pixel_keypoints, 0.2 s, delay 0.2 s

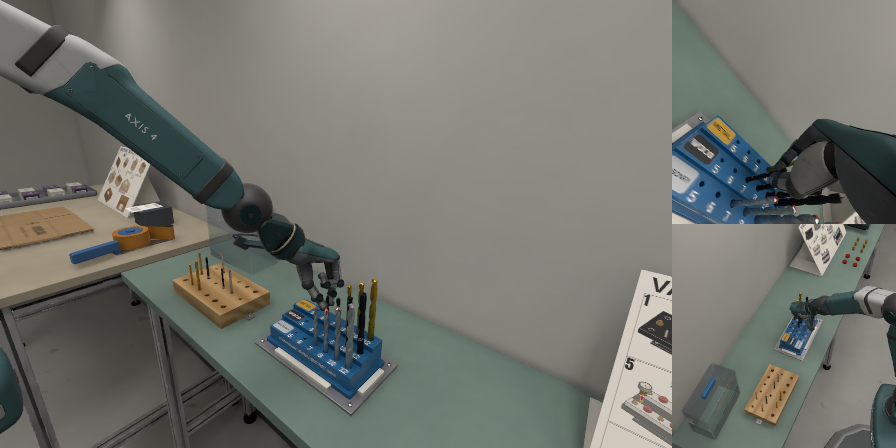R -17 145 608, 20 96 17, 76 -26 59, 0, tips 15 37 124, 17 55 125, 6 44 66. Base. Camera 460, 2 -94 -33

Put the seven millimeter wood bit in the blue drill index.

R477523500485617497495609503t501495500i500505500m500500500 B500500500
